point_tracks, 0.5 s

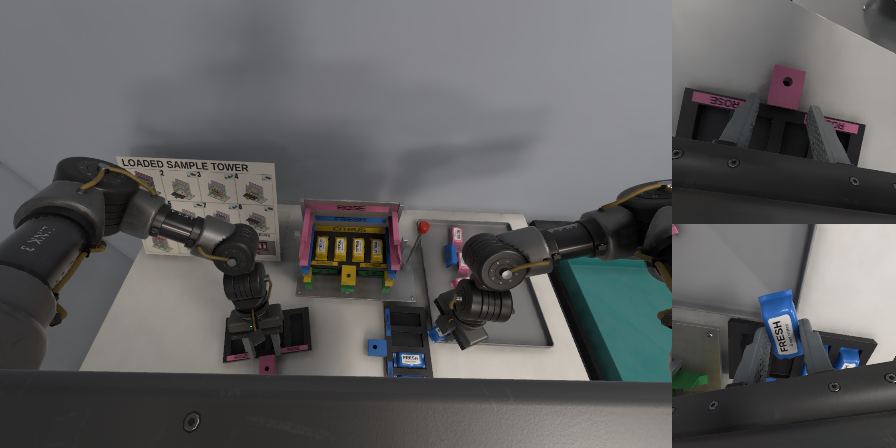R 262 253 668, 1 57 82, 34 77 -53, 31. L -170 304 667, 7 89 44, -99 12 -7, 50. Base. Head 1 56. Camera 771, 0 -56 -83
0: (462.8, 313.8, 0.569)
1: (438.6, 318.4, 0.682)
2: (450.3, 339.3, 0.655)
10: (253.6, 312.0, 0.614)
11: (249.1, 352.1, 0.665)
12: (278.4, 347.7, 0.670)
base: (0.000, 0.000, 0.000)
head: (0.017, 0.976)

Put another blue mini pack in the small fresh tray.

0: (422.3, 321.3, 0.589)
1: (408.5, 325.1, 0.701)
2: (410.5, 344.4, 0.675)
10: (253.5, 312.2, 0.614)
11: (249.0, 352.3, 0.665)
12: (278.3, 347.8, 0.670)
